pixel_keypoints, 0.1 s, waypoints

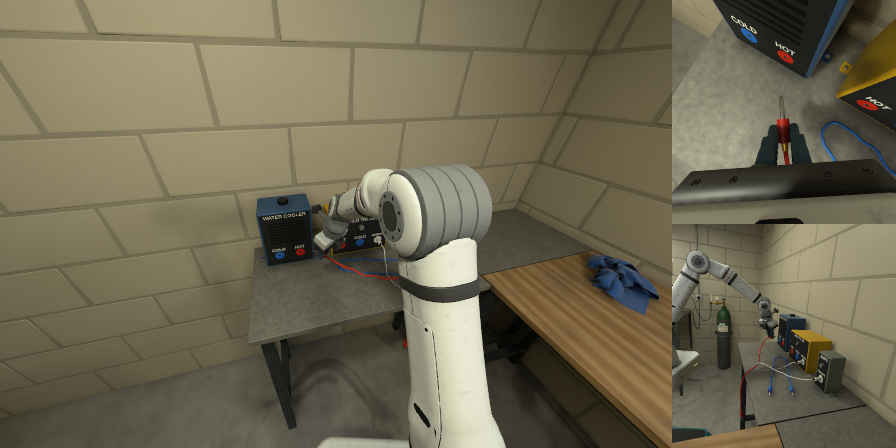R -46 103 774, -29 65 70, 63 -43 65, 14. Base. Camera 1488, 0 -84 -54

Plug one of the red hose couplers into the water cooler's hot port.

R470528538467554559472552538 B499500500
